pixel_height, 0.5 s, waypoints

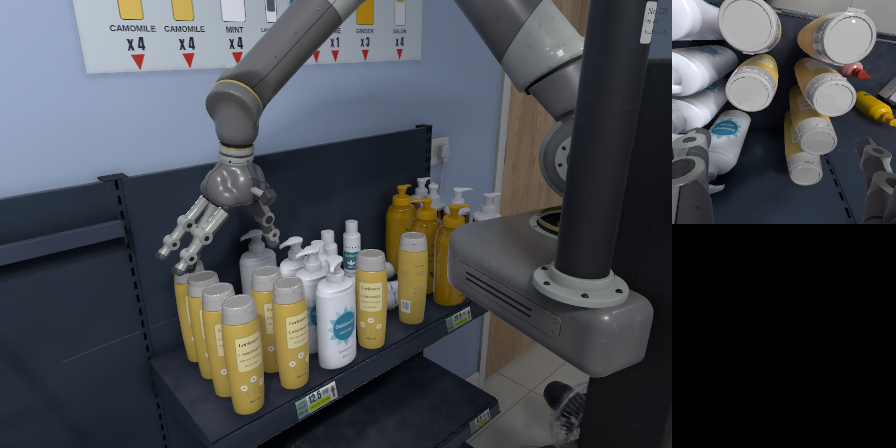R -202 337 829, -14 99 9, -72 -4 -70, 152, tips 0 -92 176, 30 124 157, 0 90 178, -30 125 157. Base. Camera 601, -1 33 94, 100 3 0

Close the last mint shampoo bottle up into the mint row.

R242241264507496507500t500499500i500500500m500500500r500500500 B500500500
